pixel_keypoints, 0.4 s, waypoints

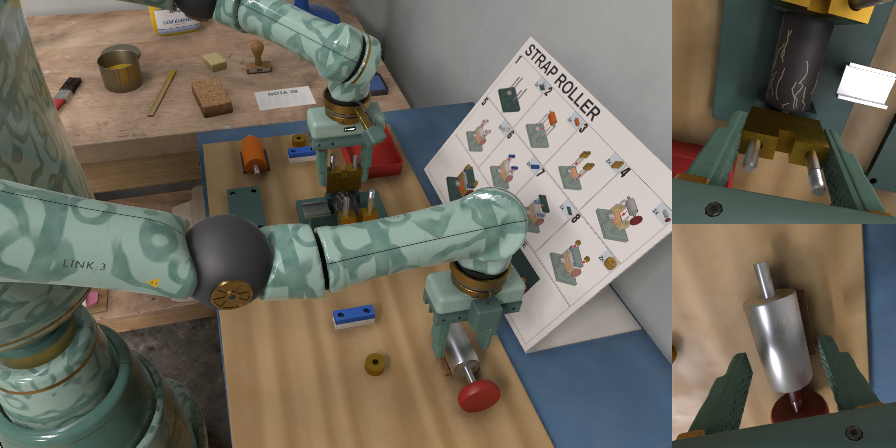R 168 159 750, -1 77 64, 98 -13 17, 54. L 12 -81 916, -3 71 70, -97 14 -18, 58. Base. Camera 686, 3 -71 -70

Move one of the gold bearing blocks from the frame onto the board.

R647538446603649451657635452 L511263435487373442528365440 B500500500
